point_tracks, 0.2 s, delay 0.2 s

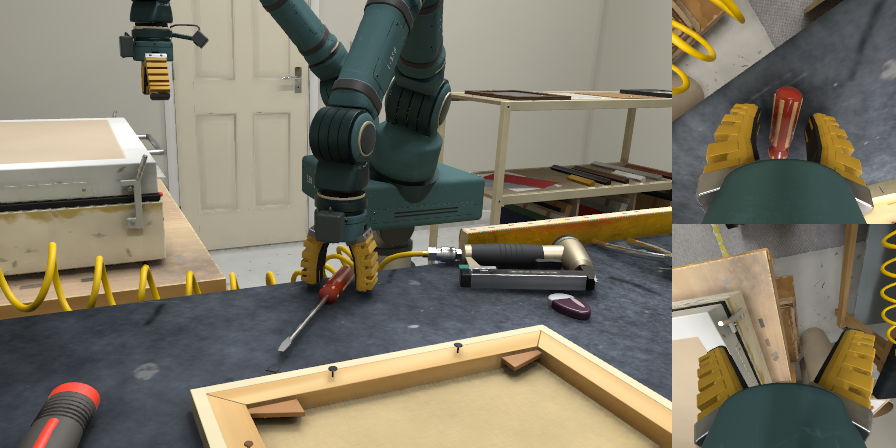R -330 -233 1132, -2 96 28, 38 26 -89, 87. L 5 75 844, -2 96 29, 95 10 -29, 49. Camera 323, 2 -96 -28
0: (150.7, 27.1, 1.099)
1: (151.2, 93.5, 1.180)
2: (158.5, 98.2, 1.085)
10: (340.2, 192.6, 0.809)
11: (362.8, 281.3, 0.834)
12: (314.4, 274.7, 0.854)

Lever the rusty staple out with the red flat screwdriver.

10: (340.2, 188.9, 0.808)
11: (362.5, 277.8, 0.833)
12: (314.9, 271.4, 0.852)
